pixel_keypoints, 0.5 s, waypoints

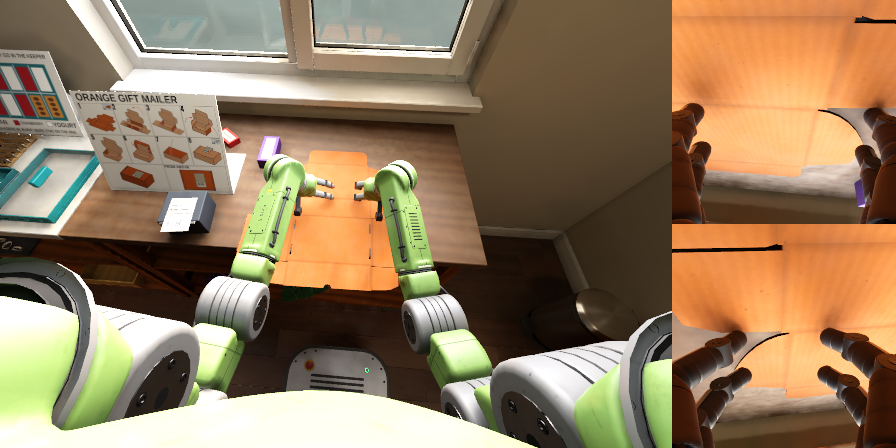R 116 -97 841, -8 0 100, -99 -6 -8, 60, tips 19 -38 146, 18 38 147, -18 38 147, -18 -38 147. L -88 -110 849, 12 2 99, -99 -6 12, 126, tips 19 74 146, 18 -74 147, -18 -74 147, -18 74 147. Base. Head 4 59. Camera 699, 0 -51 -86

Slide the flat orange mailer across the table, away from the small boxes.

R544455491547464493520461491t500500501i500500500m500500500r500500500 L462446487451453490494457488t500500500r500500500 B500500500 E500499
